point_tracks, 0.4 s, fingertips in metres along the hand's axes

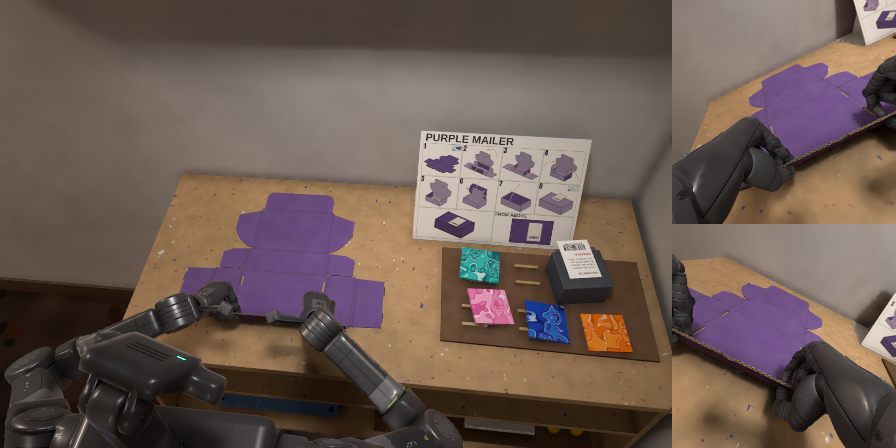R -75 235 1366, -21 55 81, 12 -81 58, 0, tips 18 32 108, 19 50 107, 6 45 63, -10 44 57, -22 41 51. L -245 214 1372, 32 58 74, -12 81 -58, 2, tips 14 -32 125, 20 -48 125, 4 -52 125, -13 -52 122, -28 -50 109. Base. Camera 1241, -5 -63 -77
0: (313.3, 297.6, 1.269)
1: (303.6, 323.1, 1.360)
2: (304.9, 315.6, 1.372)
3 thumb: (0.018, 0.032, 0.108)
4 index: (0.019, 0.050, 0.107)
5 middle: (0.006, 0.045, 0.063)
6 ring: (-0.010, 0.044, 0.057)
7 little: (-0.022, 0.041, 0.051)
10: (210.8, 286.0, 1.283)
11: (233.9, 314.6, 1.366)
12: (235.9, 306.5, 1.379)
13 thumb: (0.014, -0.032, 0.125)
14 index: (0.020, -0.048, 0.125)
15 middle: (0.004, -0.052, 0.125)
16 ring: (-0.013, -0.052, 0.122)
17 little: (-0.028, -0.050, 0.109)
base: (0.000, 0.000, 0.000)

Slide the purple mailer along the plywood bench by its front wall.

0: (313.1, 297.7, 1.269)
1: (303.0, 326.3, 1.355)
2: (305.3, 312.4, 1.377)
3 thumb: (0.017, 0.021, 0.106)
4 index: (0.017, 0.067, 0.107)
5 middle: (0.006, 0.044, 0.068)
6 ring: (-0.010, 0.043, 0.061)
7 little: (-0.022, 0.040, 0.054)
10: (210.8, 286.0, 1.283)
11: (232.6, 319.4, 1.358)
12: (236.9, 301.9, 1.386)
13 thumb: (0.015, -0.021, 0.124)
14 index: (0.020, -0.069, 0.125)
15 middle: (0.004, -0.067, 0.125)
16 ring: (-0.013, -0.067, 0.122)
17 little: (-0.028, -0.067, 0.109)
